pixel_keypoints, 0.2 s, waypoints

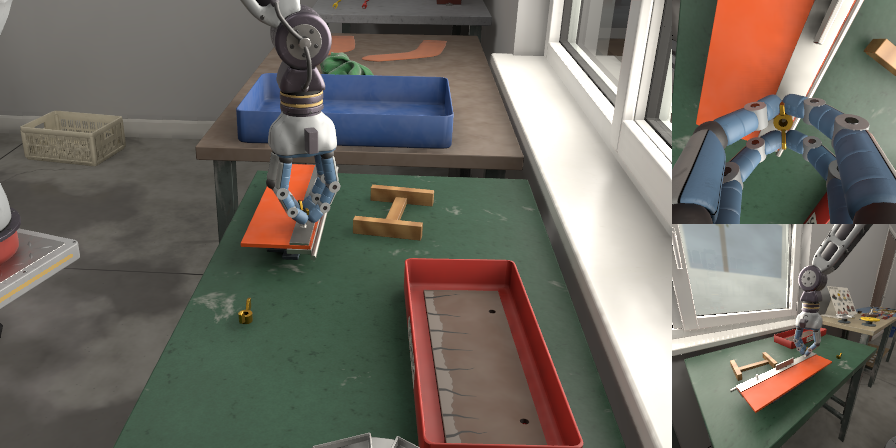R -47 -22 1133, 0 91 42, 95 -14 29, 0, tips 18 -8 146, 18 6 146, -18 7 146, -18 -8 146. Base. Camera 532, 0 -91 -42

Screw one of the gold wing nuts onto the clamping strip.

R466367503461483503474482502t500512495i500482491m500482490r500518491 B500500500
